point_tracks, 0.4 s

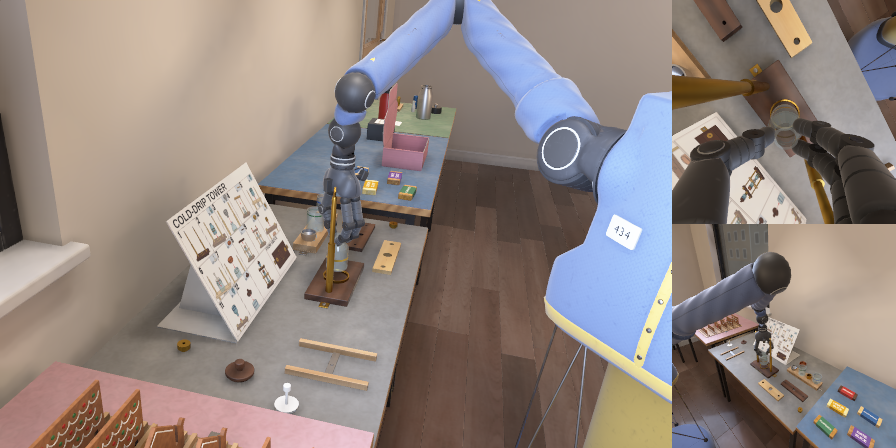R 6 24 1432, -6 91 41, 62 35 -70, 21, tips 0 -22 176, 15 21 177, -15 22 178. Base. Camera 744, 6 -91 -40
0: (340.1, 187.8, 1.383)
1: (332.3, 229.5, 1.446)
2: (342.4, 235.4, 1.417)
3: (0.000, -0.022, 0.176)
4: (0.015, 0.021, 0.177)
5: (-0.015, 0.022, 0.178)
base: (0.000, 0.000, 0.000)

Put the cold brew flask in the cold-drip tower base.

0: (339.6, 197.3, 1.394)
1: (333.7, 239.4, 1.452)
2: (340.0, 243.2, 1.433)
3: (0.000, -0.013, 0.172)
4: (0.015, 0.015, 0.175)
5: (-0.015, 0.013, 0.176)
